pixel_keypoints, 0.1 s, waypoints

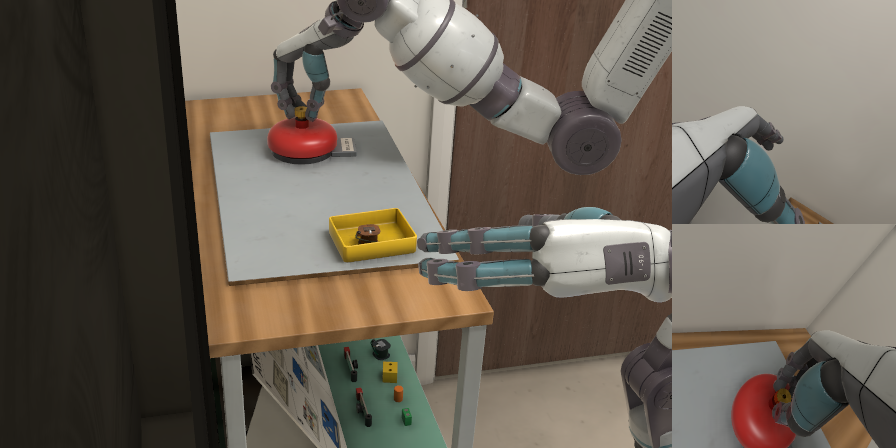R -58 -201 1514, 0 88 48, -79 -30 53, 13, tips 21 40 153, 34 75 154, 8 71 153. L 147 14 849, -63 -7 77, 77 -17 61, 119, tips 21 13 152, 30 -130 154, 6 -130 154. Base. Camera 684, 0 -86 -51

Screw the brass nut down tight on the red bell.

R464226499468328501464322500t502518494i497490497m500495498 L754538500 B500500499
